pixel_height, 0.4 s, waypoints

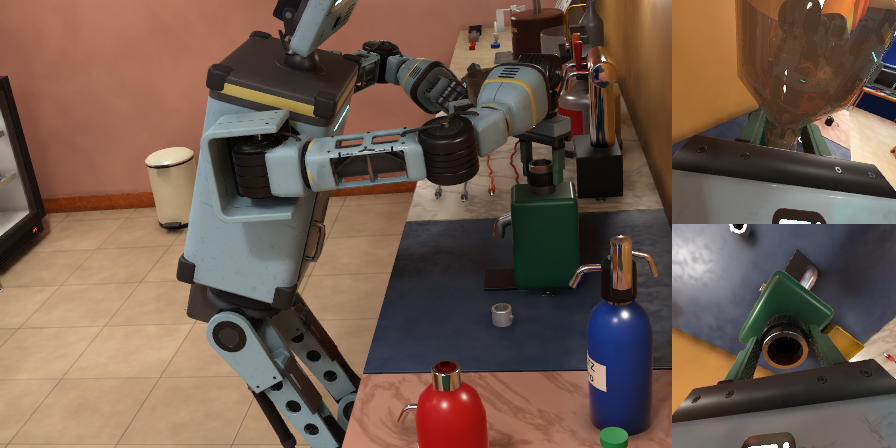R 329 652 1716, -1 100 2, -60 -2 80, 67. L 268 583 1889, 31 0 -95, -95 -2 -31, 44. Base. Camera 889, -5 38 92, 99 13 0

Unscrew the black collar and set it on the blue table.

R542173237500562501500 L495119307500500500495 B500500500
